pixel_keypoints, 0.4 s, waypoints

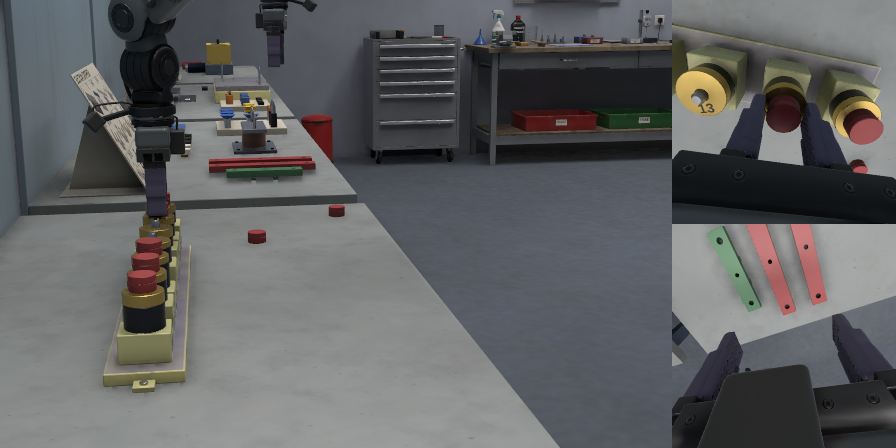R -145 -395 2364, 1 97 22, 3 -22 97, 94. L -273 -30 1494, 1 97 22, -13 -22 97, 38. Base. Camera 415, -1 -97 -22

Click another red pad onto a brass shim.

R438180500 L318344499323454502321466496
